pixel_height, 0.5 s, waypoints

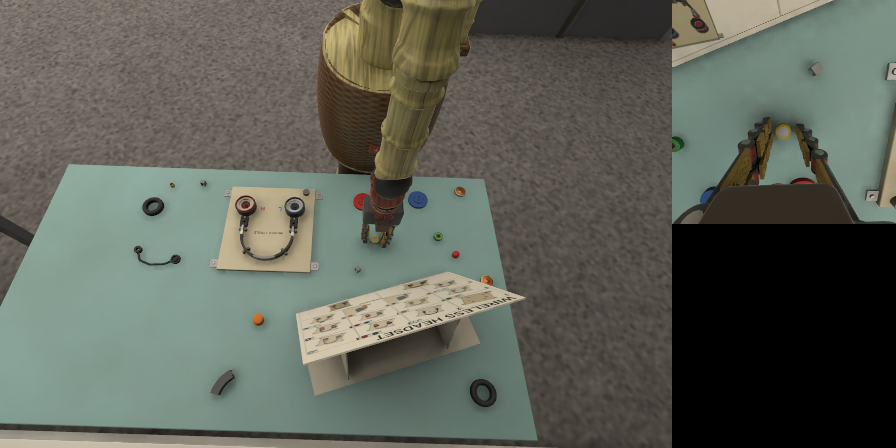R 125 866 414, 0 100 0, -100 0 2, 38. Base. Camera 887, 2 88 47, 100 -2 0

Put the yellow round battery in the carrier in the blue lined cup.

R374237019500500500462 B500500500
